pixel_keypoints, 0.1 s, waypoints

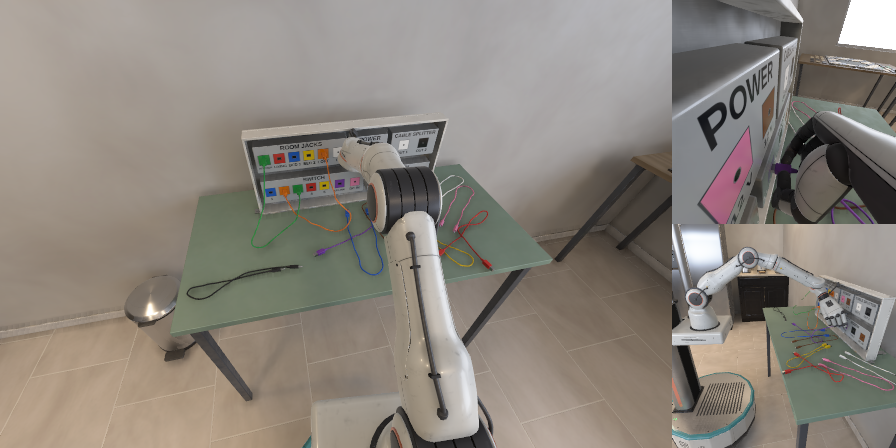R 172 -158 1077, -5 30 95, 99 -8 8, 0, tips 23 51 153, 26 81 157, 9 64 88, -14 62 79, -32 60 72. Base. Camera 731, 0 -72 -70

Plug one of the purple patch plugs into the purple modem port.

R550416503540438502548438503t506524488i505475484m500500500r500500500l501500500 B500500499
